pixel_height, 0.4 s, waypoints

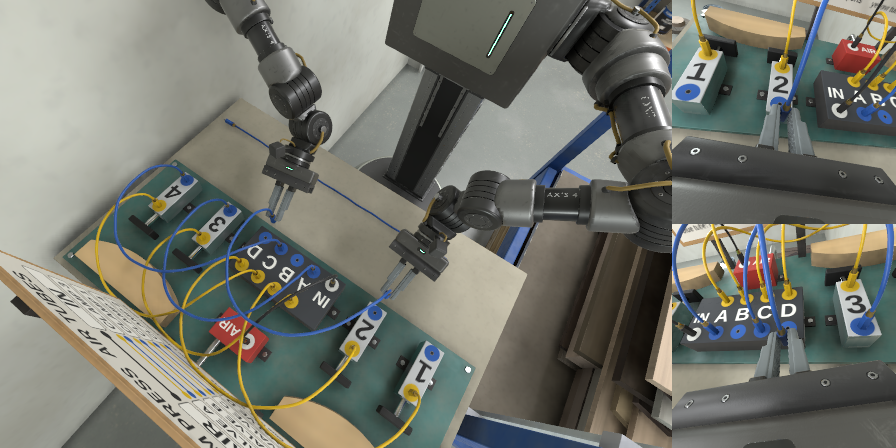R -93 668 331, -36 52 -77, -91 0 42, 12. L 158 668 162, -54 53 -66, -77 1 64, 12. Base. Camera 768, 6 91 42, 100 -7 0

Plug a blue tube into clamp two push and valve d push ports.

R265228089502499500488 L380305090501501500488 B500500500
